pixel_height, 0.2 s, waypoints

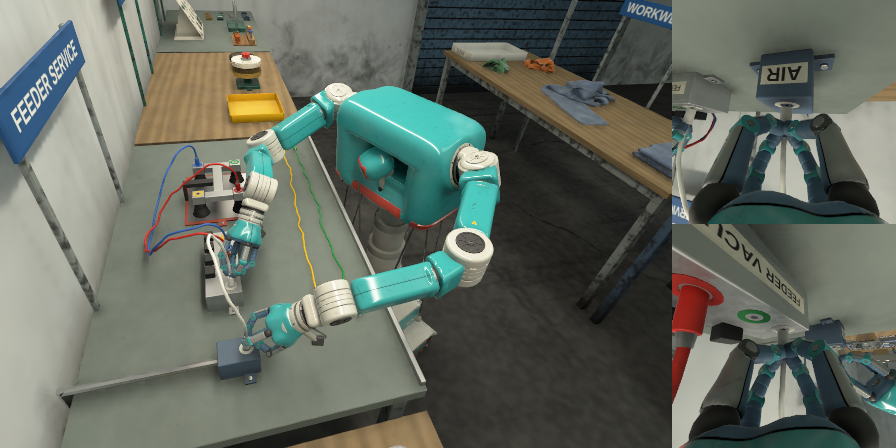R -199 694 642, -24 70 -67, 49 -51 -71, 1, tips 0 -4 118, 6 0 118, 0 10 121, -11 0 121. L -126 696 464, -77 64 4, 46 59 -66, 1, tips 0 5 117, 5 0 116, 0 -10 120, -12 0 121. Base. Camera 782, 4 63 77, 100 -7 0

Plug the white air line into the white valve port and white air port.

R232278067503500498499t500520483i468500468m500464463r538500463 L251344065501500497499t500481485i472500475m500534467r537500464 B500500500
